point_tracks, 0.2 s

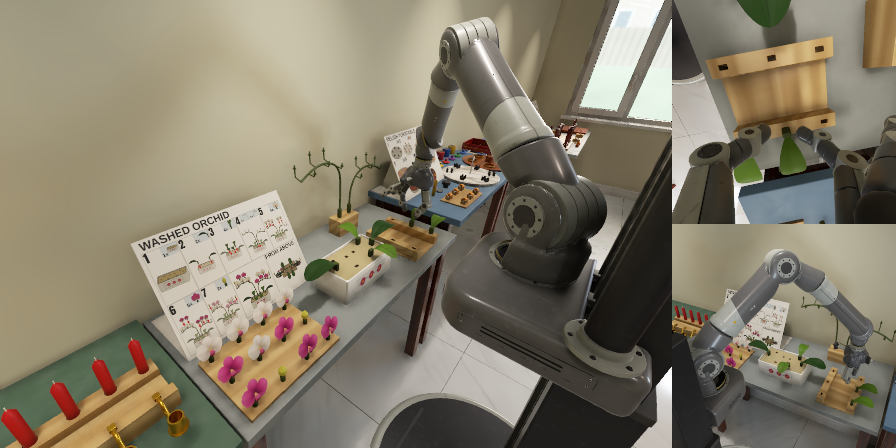R 284 -55 1213, -10 85 51, -60 -47 65, 33, tips 0 -30 176, 30 125 157, 0 27 178, -30 125 157. Base. Camera 642, 3 -88 -48
0: (417.4, 179.2, 1.152)
1: (415.2, 211.5, 1.196)
2: (404.7, 205.4, 1.231)
3: (0.000, -0.030, 0.176)
4: (0.030, 0.125, 0.157)
5: (0.000, 0.027, 0.178)
6: (-0.030, 0.125, 0.157)
base: (0.000, 0.000, 0.000)

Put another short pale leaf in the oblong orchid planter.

0: (419.0, 182.0, 1.180)
1: (417.6, 213.1, 1.228)
2: (406.0, 207.5, 1.257)
3: (0.000, -0.030, 0.175)
4: (0.030, 0.126, 0.156)
6: (-0.030, 0.126, 0.156)
base: (0.000, 0.000, -0.001)
